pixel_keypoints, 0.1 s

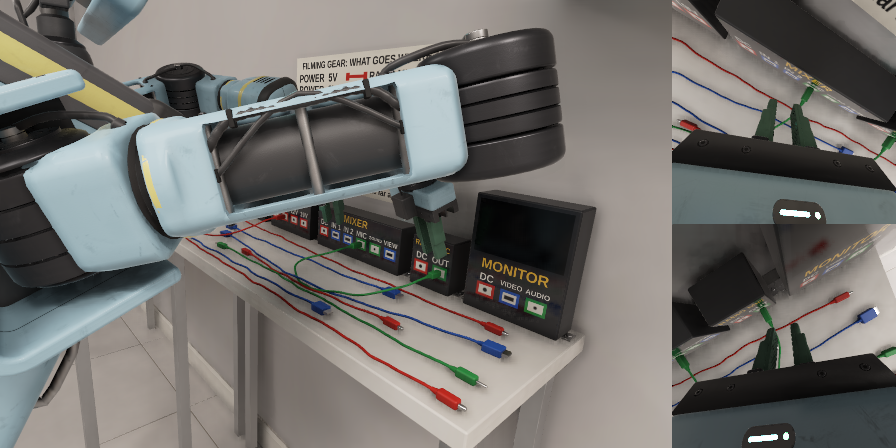R 163 40 695, 29 87 40, 43 25 -87, 20. L -5 -16 880, 15 82 55, 85 18 -50, 21. Base. Camera 309, 5 -97 -25

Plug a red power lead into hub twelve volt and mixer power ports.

R577432489589527482601538478 L481407493497485500479481493 B500500500
